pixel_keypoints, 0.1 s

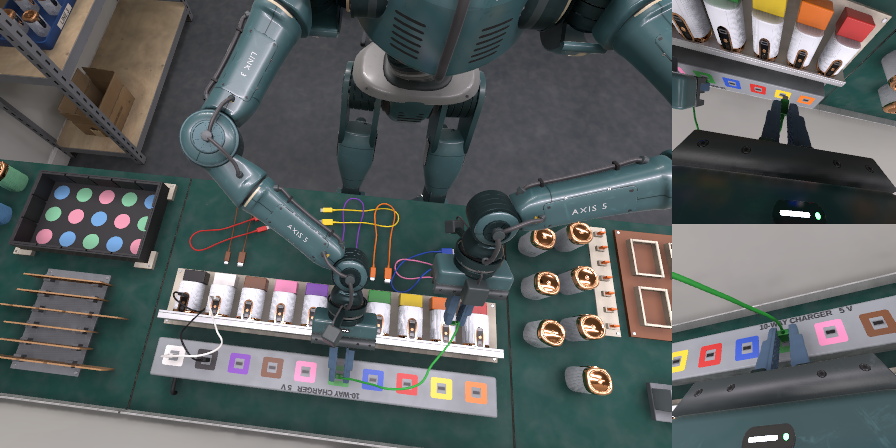R 6 275 668, -9 95 29, -99 -10 4, 15. L 205 160 626, -5 81 58, 99 10 -4, 11. Base. Camera 825, -1 -34 -94

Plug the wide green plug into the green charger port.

R509638521508722521497719520 L636561501623638501611636500 B500500500
